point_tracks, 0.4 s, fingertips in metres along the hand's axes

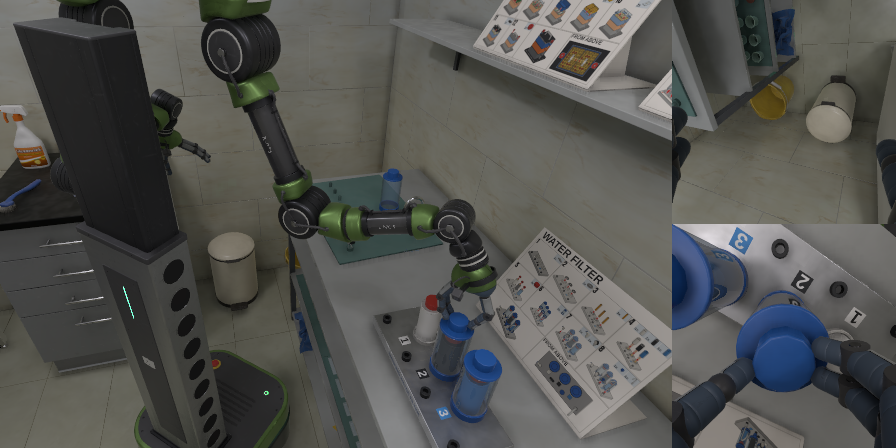R 276 207 915, -8 83 54, -80 -38 46, 38, tips 0 -29 146, 12 27 147, -12 26 146. L -516 -207 1430, 31 60 74, -94 32 13, 126, tips 0 75 145, 12 -74 147, -12 -74 147. Base. Camera 883, 4 -83 -56
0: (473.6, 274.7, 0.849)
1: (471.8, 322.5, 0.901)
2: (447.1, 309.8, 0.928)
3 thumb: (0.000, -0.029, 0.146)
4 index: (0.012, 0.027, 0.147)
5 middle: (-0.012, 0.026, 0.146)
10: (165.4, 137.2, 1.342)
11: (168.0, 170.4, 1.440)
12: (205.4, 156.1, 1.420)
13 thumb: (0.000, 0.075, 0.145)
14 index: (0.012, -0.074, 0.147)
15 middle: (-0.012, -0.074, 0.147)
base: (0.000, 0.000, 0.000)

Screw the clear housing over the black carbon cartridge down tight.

0: (474.2, 276.1, 0.847)
1: (464.3, 322.9, 0.900)
2: (454.3, 309.8, 0.931)
3 thumb: (0.000, -0.010, 0.138)
4 index: (0.012, 0.013, 0.142)
5 middle: (-0.012, 0.012, 0.142)
10: (165.4, 137.2, 1.342)
11: (168.0, 170.4, 1.440)
12: (205.5, 156.1, 1.420)
